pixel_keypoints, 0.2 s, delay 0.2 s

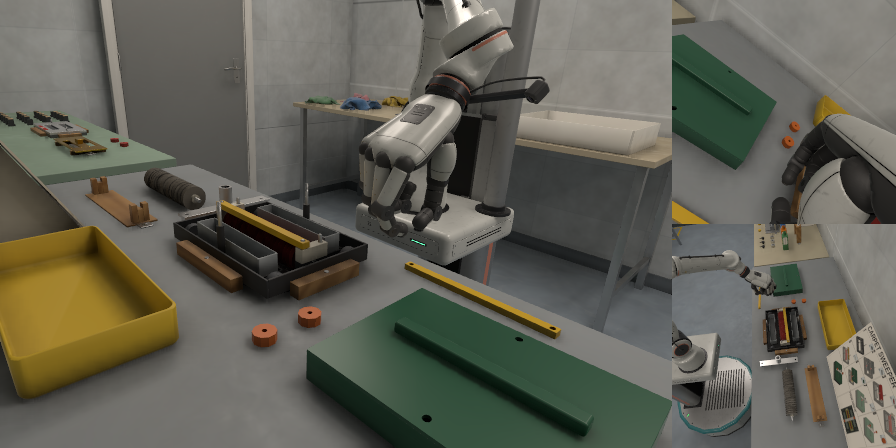R 103 14 651, -5 93 36, -75 20 -63, 7, tips 24 46 155, 25 87 157, 9 62 105, -14 57 94, -31 56 84. Camera 1145, 4 -93 -35

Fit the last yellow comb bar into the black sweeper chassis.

R647430468637552467629558470t500500500i500500500m500501500r500500500l501500500
